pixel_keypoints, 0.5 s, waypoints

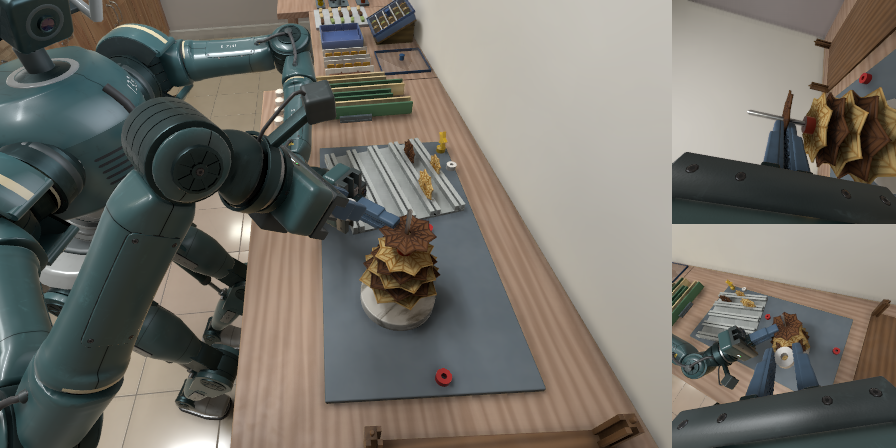R 11 -24 432, 60 14 79, 61 56 -56, 23. L 87 -1 594, 78 44 -44, 3 68 73, 4. Base. Camera 635, -4 -68 -73

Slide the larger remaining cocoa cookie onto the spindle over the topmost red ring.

R433432501498455498519481504 L496468528551521533552504528 B500500500
